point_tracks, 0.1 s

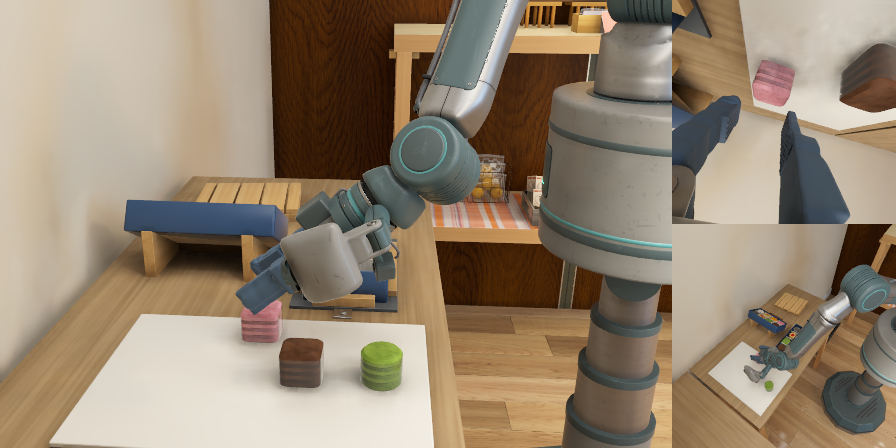R -91 79 777, -78 57 26, -6 35 -93, 53. Base. Camera 416, 0 -94 -35
0: (337.0, 232.9, 0.745)
1: (258.1, 280.3, 0.811)
2: (247.2, 310.0, 0.743)
base: (0.000, 0.000, 0.000)

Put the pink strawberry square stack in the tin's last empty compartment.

0: (337.4, 243.9, 0.752)
1: (259.5, 289.9, 0.819)
2: (248.4, 320.3, 0.750)
